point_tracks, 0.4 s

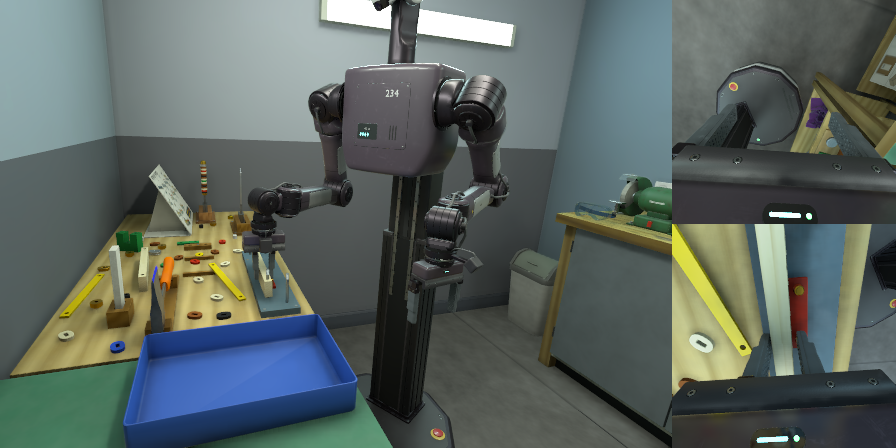R -203 140 1061, -5 96 26, 94 -4 33, 29. L 220 199 860, -5 96 26, -87 9 -48, 110. Base. Camera 1252, 5 -97 -26
0: (262.7, 231.7, 1.030)
1: (253.7, 273.5, 1.053)
2: (271.4, 272.0, 1.069)
10: (438.0, 260.9, 0.829)
11: (409.5, 316.3, 0.829)
12: (452.3, 305.0, 0.892)
base: (0.000, 0.000, 0.000)

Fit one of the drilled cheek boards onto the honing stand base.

0: (262.6, 224.1, 1.024)
1: (253.6, 266.3, 1.046)
2: (271.3, 265.0, 1.063)
10: (438.0, 260.8, 0.829)
11: (409.6, 316.2, 0.829)
12: (452.4, 304.8, 0.892)
